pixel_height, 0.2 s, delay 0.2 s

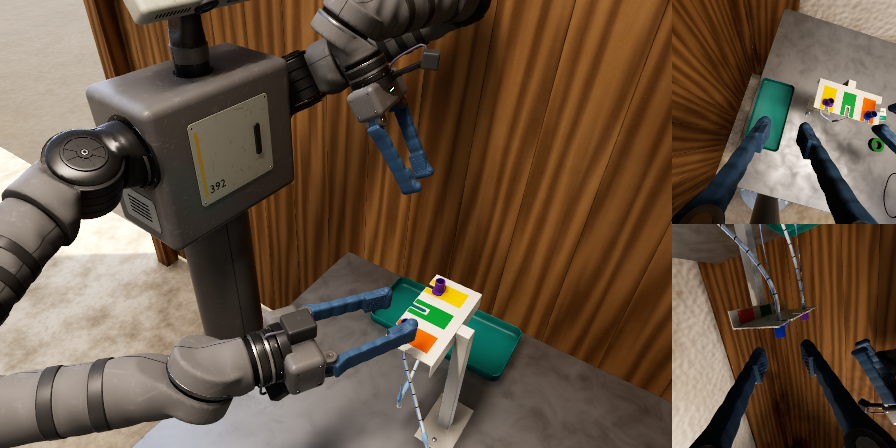R 73 486 447, 90 6 43, -43 0 90, 46. L 124 409 668, 44 86 -24, -48 0 -88, 36. Camera 759, 0 60 80, 100 0 0

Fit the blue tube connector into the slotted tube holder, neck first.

R371291330500500500501 L414175350500500500500
